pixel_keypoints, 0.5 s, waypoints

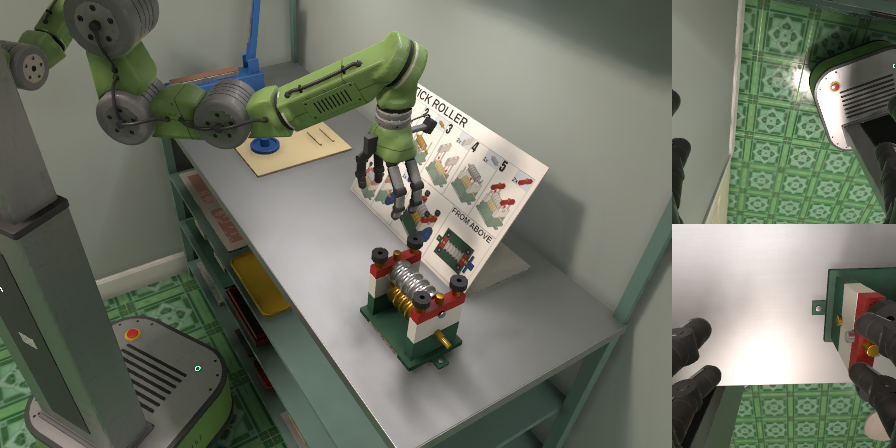R 94 -55 1025, -1 78 63, 51 55 -67, 91, tips 18 -54 147, 18 54 147, -18 54 147, -18 -53 147. L -595 -401 1496, -2 77 63, 63 50 -60, 126, tips 18 74 147, 18 -74 147, -18 -74 147, -18 74 147. Base. Camera 809, 2 -77 -63

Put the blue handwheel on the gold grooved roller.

R532308628510371612552401633t500499500i500501500m500501500r500499500 L268210500 B500500500
